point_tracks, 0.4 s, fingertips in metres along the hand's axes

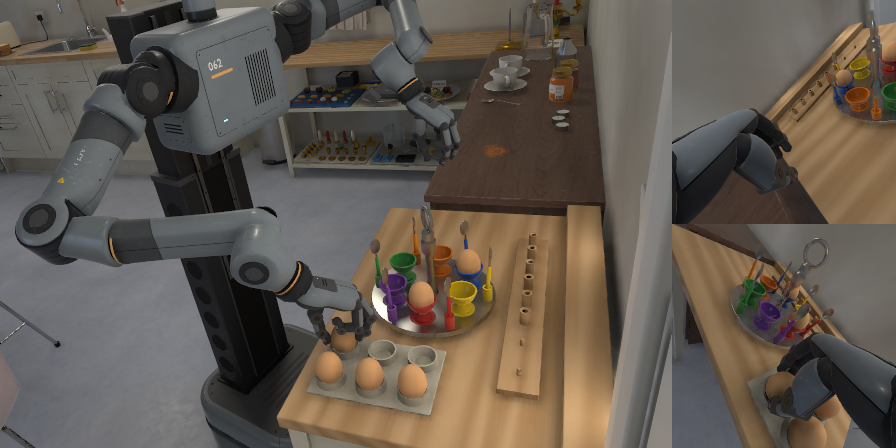R 11 184 910, 15 85 50, 97 -22 8, 36, tips 17 20 124, 26 71 125, 6 72 125, -13 40 66. L 219 -149 1180, 14 86 49, -80 -19 56, 23, tips 17 -27 123, 25 -66 125, 6 -66 124, -13 -41 67. Base. Camera 655, -14 -85 -50
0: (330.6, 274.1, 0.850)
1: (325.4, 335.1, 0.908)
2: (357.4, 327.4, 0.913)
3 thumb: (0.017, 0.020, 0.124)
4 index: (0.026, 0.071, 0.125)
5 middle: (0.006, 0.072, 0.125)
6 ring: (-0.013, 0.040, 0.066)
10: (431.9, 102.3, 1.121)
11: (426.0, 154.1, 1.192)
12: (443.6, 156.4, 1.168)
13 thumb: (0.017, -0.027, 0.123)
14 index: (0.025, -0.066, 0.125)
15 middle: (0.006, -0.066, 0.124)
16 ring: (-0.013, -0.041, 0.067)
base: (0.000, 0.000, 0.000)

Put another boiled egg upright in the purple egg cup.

0: (330.6, 274.0, 0.850)
1: (329.8, 334.0, 0.909)
2: (353.0, 328.4, 0.912)
3 thumb: (0.018, 0.028, 0.122)
4 index: (0.026, 0.068, 0.124)
5 middle: (0.006, 0.069, 0.124)
6 ring: (-0.013, 0.040, 0.063)
10: (432.0, 102.3, 1.121)
11: (426.2, 154.2, 1.192)
12: (443.8, 156.5, 1.168)
14 index: (0.025, -0.067, 0.125)
16 ring: (-0.013, -0.040, 0.066)
